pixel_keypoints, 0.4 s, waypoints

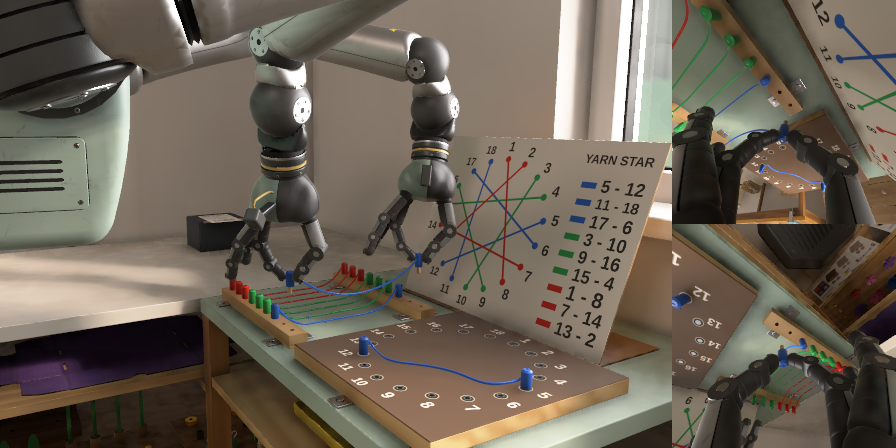R -65 65 855, 1 90 43, -95 -12 28, 7, tips 0 -14 144, 23 78 145, 0 11 146, -23 78 145. L 132 45 970, -12 99 -8, 98 10 -19, 7, tips 0 12 144, 23 -83 143, 0 -12 146, -23 -78 145. Base. Camera 313, 0 -99 -17

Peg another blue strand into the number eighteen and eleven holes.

R483448391496582397482577399t500509496i500499500m500485494r500501500 L634427412632549411618547410t500490496i500500500m500515494r500500500 B500500500
